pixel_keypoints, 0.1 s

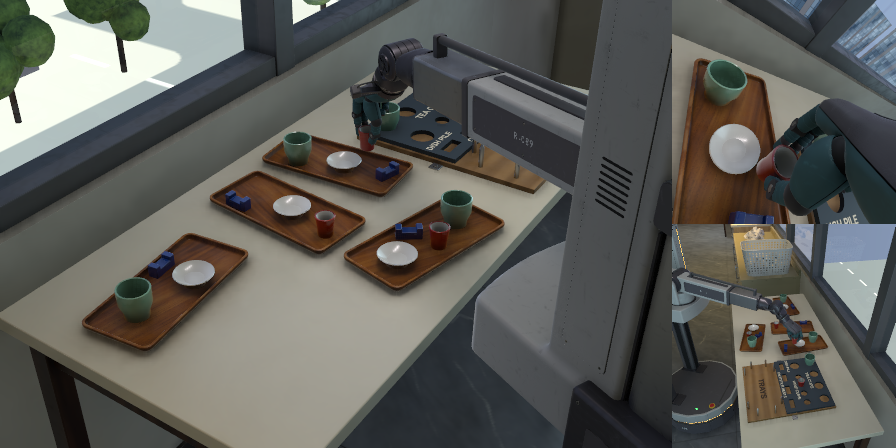R 64 -183 1795, 1 83 56, -40 -51 77, 28, tips 15 26 122, 23 69 123, 6 69 123, -8 28 65, -17 31 57. Base. Camera 1755, -2 -83 -56

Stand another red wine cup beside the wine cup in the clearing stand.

R552268521554354524547344518t501513497i499495499m500494498r500500499l501500501 B500500500
